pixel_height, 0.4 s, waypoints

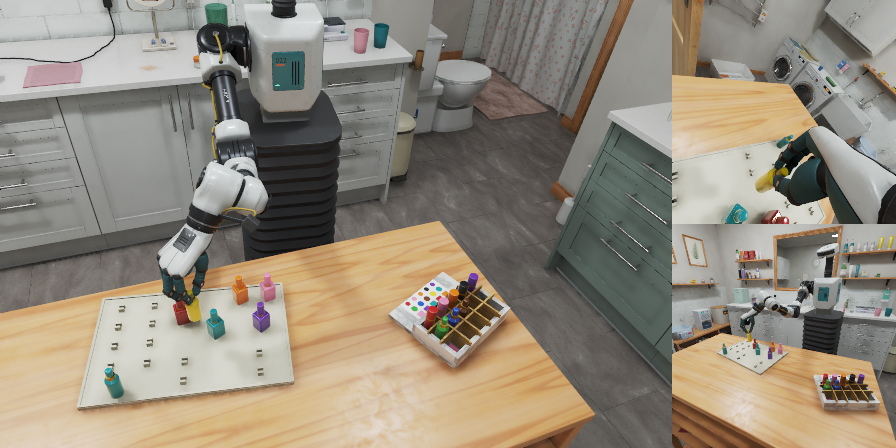R -241 736 645, -2 100 -3, -60 -4 -80, 7, tips 15 36 124, 22 57 126, 4 57 125, -10 40 66, -22 39 59. Base. Camera 923, 4 64 76, 100 -6 0

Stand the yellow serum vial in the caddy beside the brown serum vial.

R189293186500500500493t500504499i499500500m500496498r500500499l500500500 B501507513
